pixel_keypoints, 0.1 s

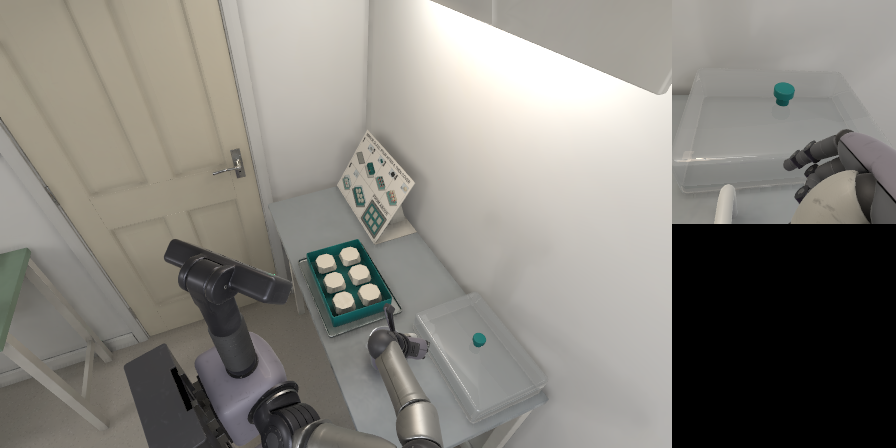R 204 319 1038, 0 17 99, 97 25 -4, 51, tips 13 -4 105, 12 83 105, 6 37 62, -8 34 55. Base. Camera 1099, -3 -73 -68

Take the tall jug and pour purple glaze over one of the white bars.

R586698494558674491586678501t500500500i500499500m500500499r500500500 B500500500
